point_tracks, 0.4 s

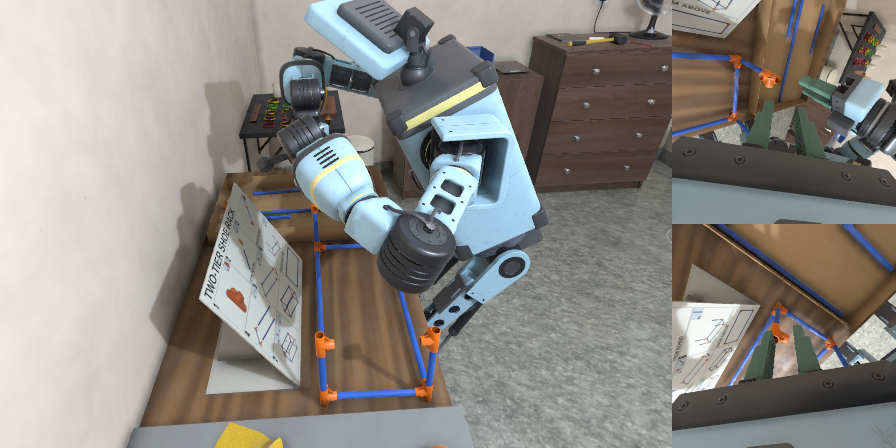R -68 -139 1153, 3 83 55, 65 -43 62, 23. L -65 -116 1005, -1 20 98, -5 -98 20, 26. Base. Camera 770, -3 -83 -55
0: (306.5, 128.0, 1.087)
1: (303.8, 173.9, 1.139)
2: (315.0, 168.0, 1.166)
10: (303.7, 155.0, 0.888)
11: (306.6, 163.8, 1.010)
12: (307.4, 182.5, 1.001)
base: (0.000, 0.000, 0.000)

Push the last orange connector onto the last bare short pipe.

0: (306.5, 127.8, 1.088)
1: (303.7, 173.7, 1.141)
2: (315.0, 167.9, 1.167)
10: (303.6, 154.5, 0.889)
11: (306.5, 163.5, 1.011)
12: (307.3, 182.2, 1.002)
base: (0.004, -0.049, 0.000)
